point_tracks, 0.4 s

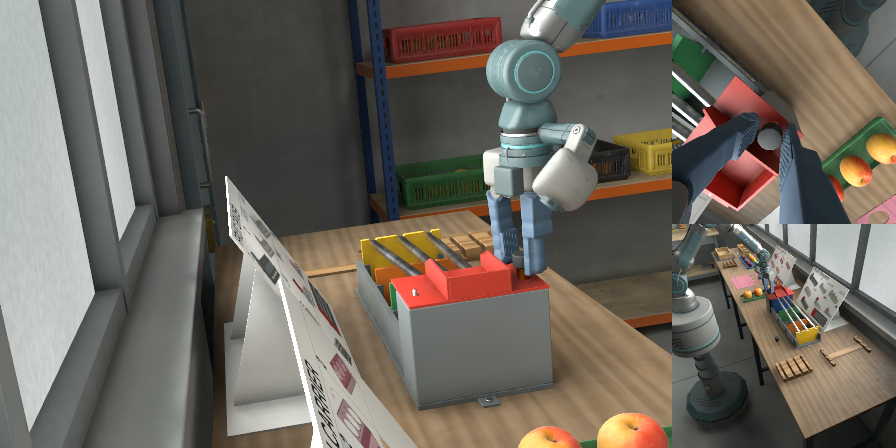R 255 51 1061, 10 96 25, 55 15 -82, 32. Base. Camera 1343, -11 -96 -24
0: (527.1, 171.9, 1.032)
1: (516.5, 258.4, 1.083)
2: (546.6, 266.1, 1.040)
base: (0.000, 0.000, 0.000)

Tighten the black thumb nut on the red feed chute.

0: (526.1, 171.8, 1.033)
1: (525.0, 260.4, 1.071)
2: (536.2, 263.5, 1.054)
